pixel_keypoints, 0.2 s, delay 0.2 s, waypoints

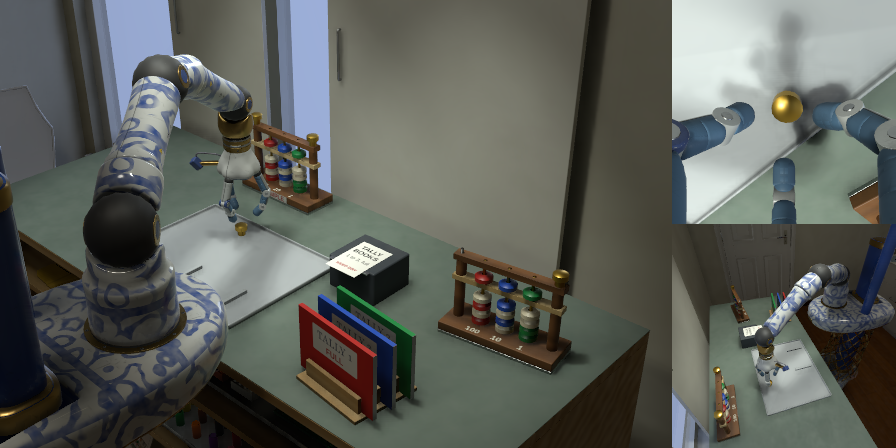R -207 -31 2046, 1 87 49, 48 -43 76, 48, tips 0 -32 146, 28 16 146, -28 16 147. Base. Camera 1029, -1 -87 -49

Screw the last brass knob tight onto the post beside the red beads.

R401410504394493502414473505t500500500i500500500m499500500 B500501500
